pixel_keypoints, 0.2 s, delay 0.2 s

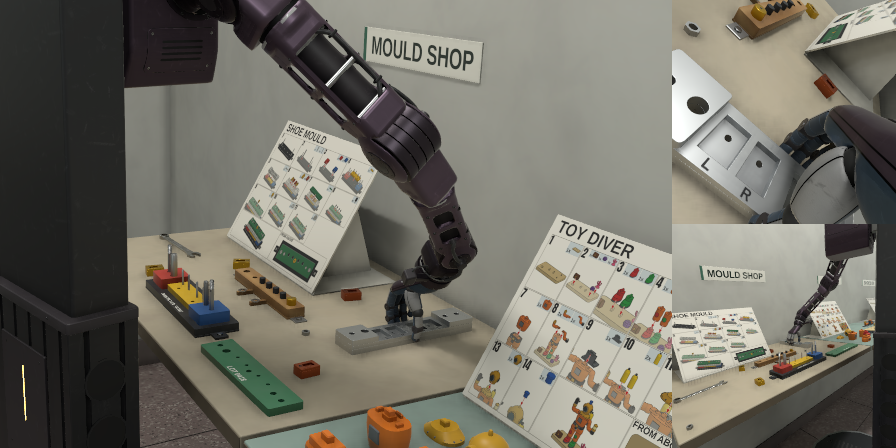R 117 178 1545, -4 96 27, -51 -25 82, 51, tips 13 8 105, 18 71 105, 3 72 105, -10 72 102, -23 73 92. Base. Camera 594, 4 -96 -27

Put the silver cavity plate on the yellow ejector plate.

R561510495565620498549604492t502531494i499482498m500489498r500496500l500499500 B500500500
